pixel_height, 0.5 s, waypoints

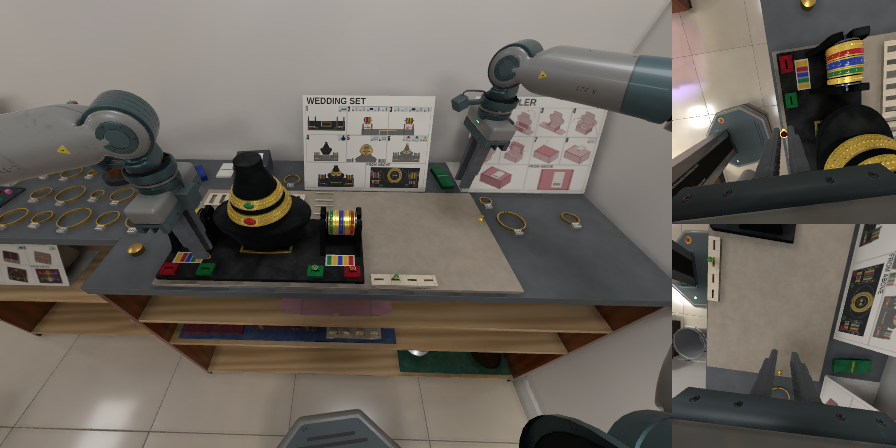R 331 384 532, 0 100 0, 2 0 100, 24. L -275 403 318, 1 100 0, 2 0 100, 12. Base. Head -6 46. Camera 549, 0 72 69, 100 0 0

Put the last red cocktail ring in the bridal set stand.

R462179164500500500500 L158250107500500501488 B500500500
